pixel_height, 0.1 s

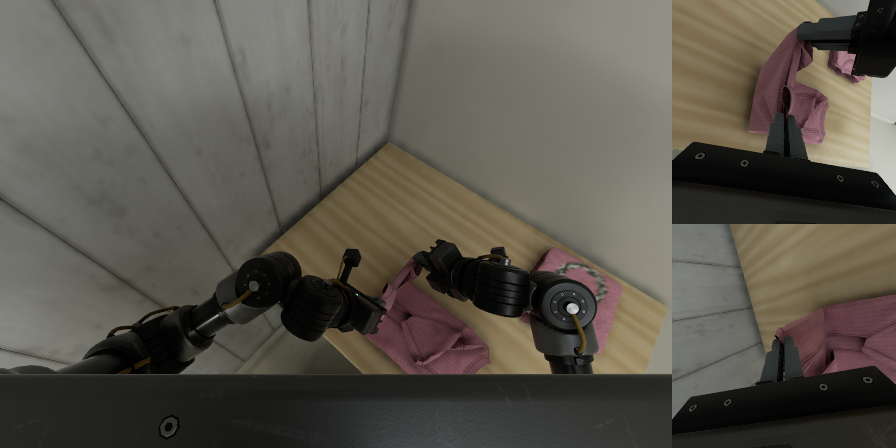R 185 628 301, -35 73 59, 56 66 -50, 4. L 83 629 203, 57 77 27, 71 -30 -64, 4. Base. Head 0 58. Camera 827, 0 85 53, 100 0 0

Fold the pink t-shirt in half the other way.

R421259199501500501497 L377304199500500500496
